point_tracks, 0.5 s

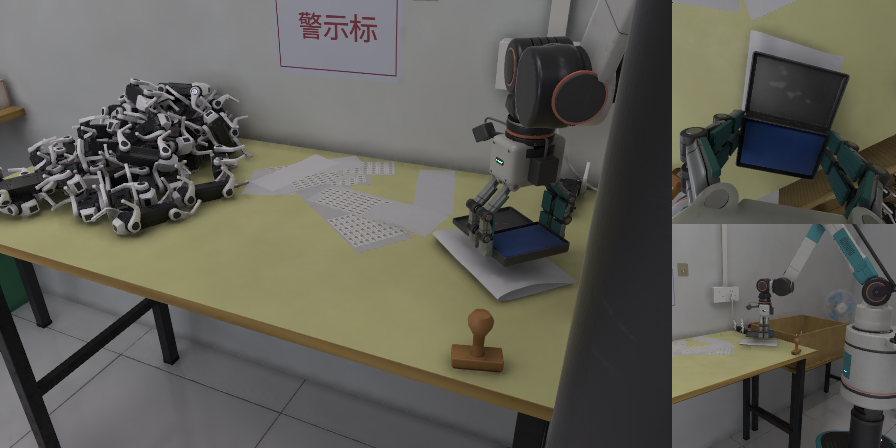R 267 20 854, 4 88 48, 94 -19 28, 109. Camera 487, -3 -88 -48
0: (525.1, 161.4, 0.797)
1: (477.2, 245.5, 0.837)
2: (552.0, 228.2, 0.872)

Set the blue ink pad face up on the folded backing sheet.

0: (522.6, 176.3, 0.807)
1: (478.3, 258.0, 0.848)
2: (546.8, 241.7, 0.881)
